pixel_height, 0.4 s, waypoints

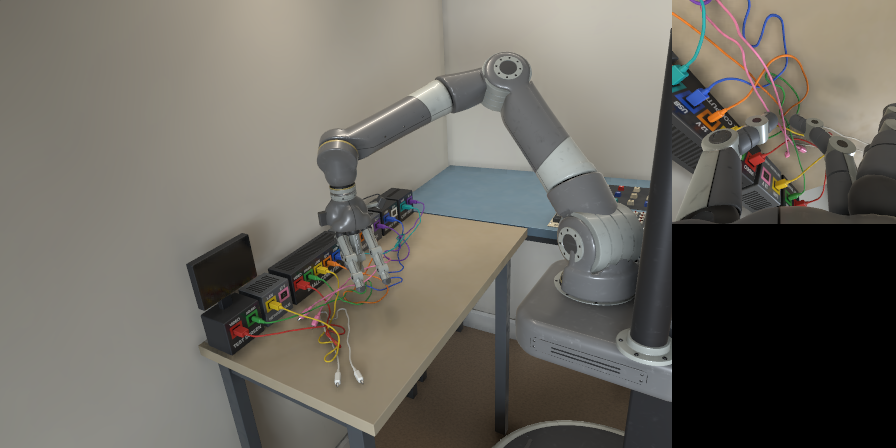R -32 557 1034, 0 100 0, 35 0 -94, 15, tips 0 -21 176, 30 125 157, 0 18 178, -30 125 157. Base. Camera 653, -5 40 92, 99 13 0

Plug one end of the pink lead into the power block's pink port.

R359262089500468500501t500499500i500500500m500500500r500500500 B500500500
